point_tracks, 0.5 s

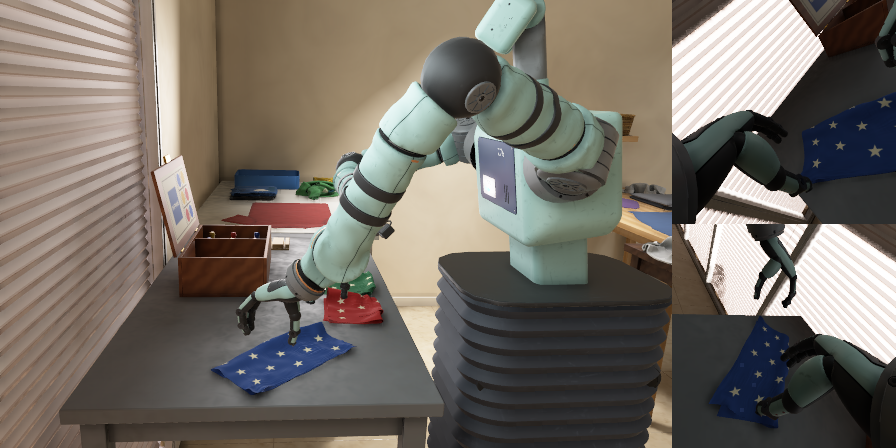R -16 138 1025, 1 100 8, -85 5 -53, 61, tips 13 2 105, 18 76 105, 4 76 105. L -106 175 857, -13 92 38, 94 23 -24, 62, tips 13 -2 104, 18 -77 106, 4 -76 105. Base. Camera 478, 3 -97 -24
0: (325.6, 232.7, 1.016)
1: (344.2, 292.1, 1.047)
2: (308.0, 297.3, 1.004)
3: (0.013, 0.002, 0.105)
4: (0.018, 0.076, 0.105)
5: (0.004, 0.076, 0.105)
10: (275.7, 265.3, 0.812)
11: (293.0, 338.5, 0.847)
12: (246.7, 324.3, 0.867)
13: (0.013, -0.002, 0.104)
14: (0.018, -0.077, 0.106)
15: (0.004, -0.076, 0.105)
base: (0.000, 0.000, 0.000)

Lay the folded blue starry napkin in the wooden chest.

0: (306.6, 232.9, 1.011)
1: (326.5, 291.5, 1.046)
2: (293.6, 299.0, 0.992)
10: (285.8, 261.3, 0.836)
11: (302.2, 328.5, 0.884)
12: (253.0, 322.5, 0.879)
13: (0.013, -0.003, 0.104)
